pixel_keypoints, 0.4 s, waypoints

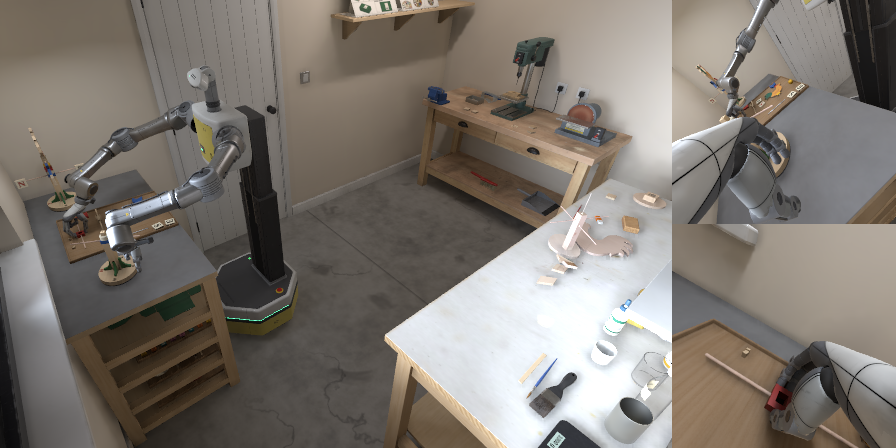R -1260 43 1957, 8 87 49, -79 36 -50, 29, tips 15 28 134, 25 74 135, 7 73 135, -11 44 66. L -781 155 1574, -1 81 59, 49 52 -70, 54, tips 13 -16 134, 26 -86 135, 7 -86 135, -11 -43 71. Base. Camera 2081, 0 -81 -59

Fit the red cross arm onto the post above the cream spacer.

R232471490246502488238506492t501516496i499492498m499492498r500501495 L294522500305566497302548503t500500500i500500500m500500500r500500500 B500500500
